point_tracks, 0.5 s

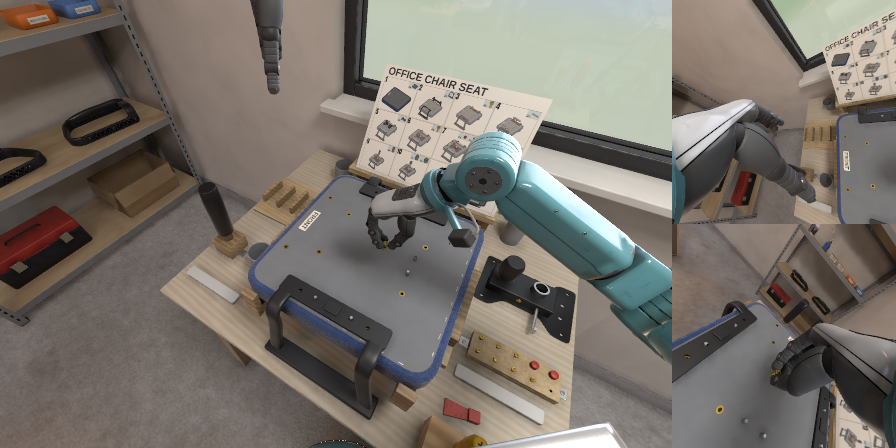R 93 32 535, 1 67 75, -89 -34 31, 3, tips 15 36 124, 24 55 125, 7 53 125. L -87 -219 405, 0 67 75, 14 74 -66, 96, tips 15 12 123, 21 -106 124, 4 -106 125. Base. Camera 746, 0 -67 -75
0: (395.1, 191.6, 0.446)
1: (391.5, 242.8, 0.532)
2: (379.6, 238.2, 0.539)
3: (0.015, 0.036, 0.124)
4: (0.024, 0.055, 0.125)
5: (0.007, 0.053, 0.125)
10: (254.5, -53.6, 0.316)
11: (272.2, 82.8, 0.367)
12: (272.2, 50.6, 0.443)
13: (0.015, 0.012, 0.123)
14: (0.021, -0.106, 0.124)
15: (0.004, -0.106, 0.125)
base: (0.000, 0.000, 0.000)

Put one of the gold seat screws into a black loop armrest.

0: (319.5, 218.4, 0.443)
1: (326.9, 264.9, 0.530)
2: (317.6, 260.3, 0.537)
3: (0.015, 0.040, 0.123)
4: (0.023, 0.053, 0.125)
5: (0.007, 0.052, 0.125)
10: (254.4, -53.6, 0.316)
11: (272.2, 82.8, 0.367)
12: (272.2, 50.6, 0.443)
